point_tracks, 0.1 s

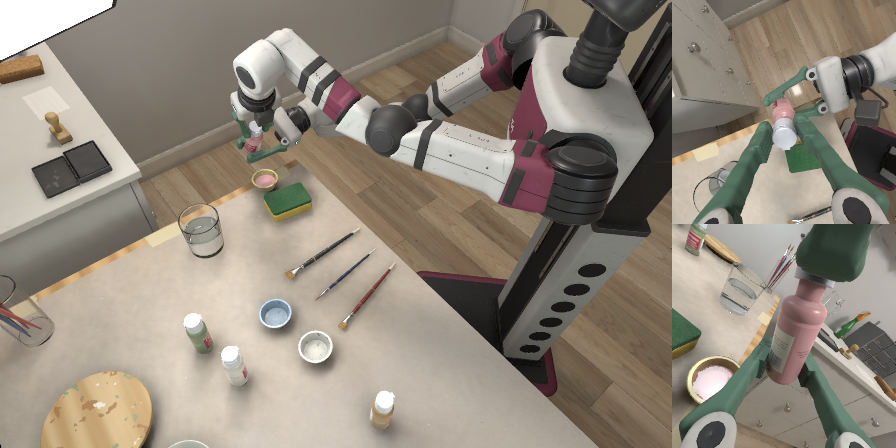R -200 -168 1068, -79 55 -29, -59 -80 10, 24. L -170 -204 984, -19 27 94, 87 -39 29, 25. Camera 819, 1 -63 -78
0: (290.0, 123.3, 1.102)
1: (252.5, 156.6, 1.066)
2: (241.4, 141.3, 1.070)
10: (255.6, 95.0, 0.871)
11: (263.8, 121.8, 0.990)
12: (243.8, 129.1, 0.977)

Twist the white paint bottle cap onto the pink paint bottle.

0: (289.6, 121.8, 1.095)
1: (251.0, 154.1, 1.058)
2: (241.6, 141.1, 1.062)
10: (260.7, 97.5, 0.884)
11: (263.0, 126.2, 1.001)
12: (247.1, 131.6, 0.988)
